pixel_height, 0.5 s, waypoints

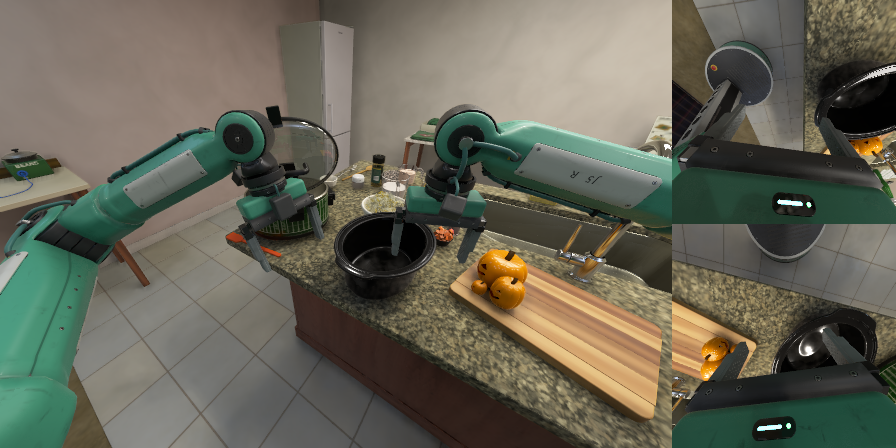R 173 279 323, 0 100 0, -98 0 18, 110. L -82 280 335, 25 96 -11, 76 -13 63, 110. Base. Camera 489, 0 56 83, 100 0 0

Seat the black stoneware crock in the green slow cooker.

R427249210500503500500 L313252214511489530500 B500500500
